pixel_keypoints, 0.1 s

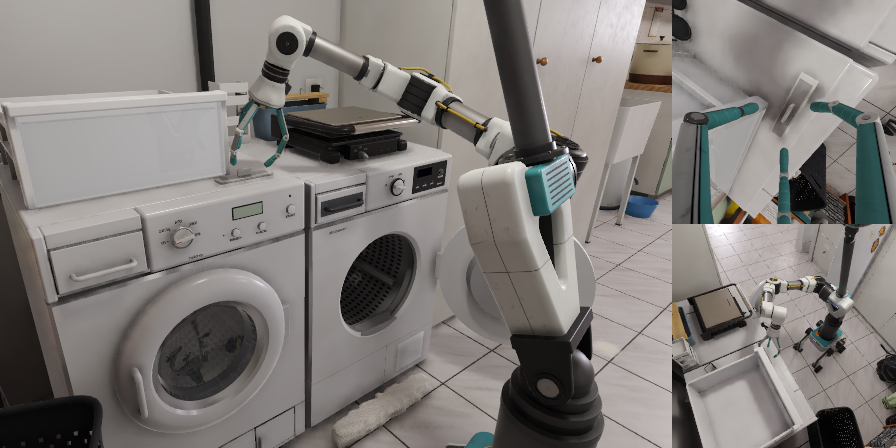R -218 -167 1135, -39 79 48, 54 61 -58, 90, tips 0 -50 200, 45 26 200, -45 26 200. Camera 1215, 3 -92 -38

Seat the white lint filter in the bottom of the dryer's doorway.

R426335503403387497418415508t500512500i490494500m510494500
